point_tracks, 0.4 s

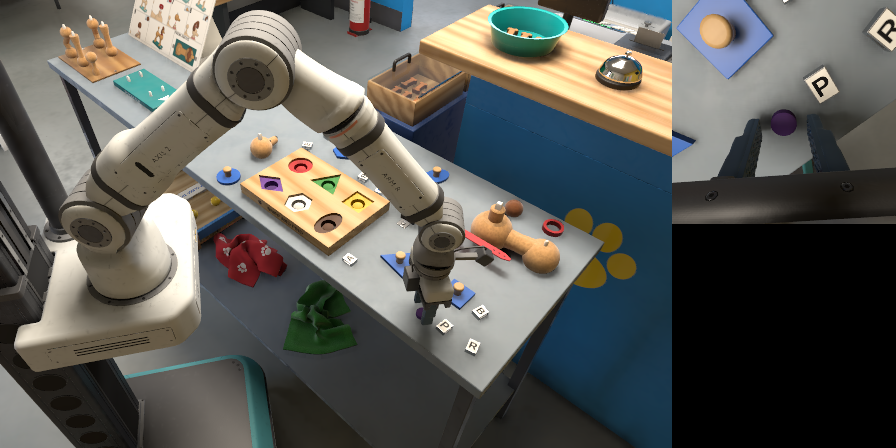R 165 159 961, 0 71 71, 14 70 -70, 40. Base. Camera 814, 0 -71 -70
0: (431.1, 265.9, 0.876)
1: (418.4, 294.3, 0.982)
2: (426.8, 320.3, 0.940)
base: (0.000, 0.000, 0.000)

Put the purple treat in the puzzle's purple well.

0: (430.1, 267.4, 0.881)
1: (417.9, 295.9, 0.987)
2: (426.2, 321.7, 0.945)
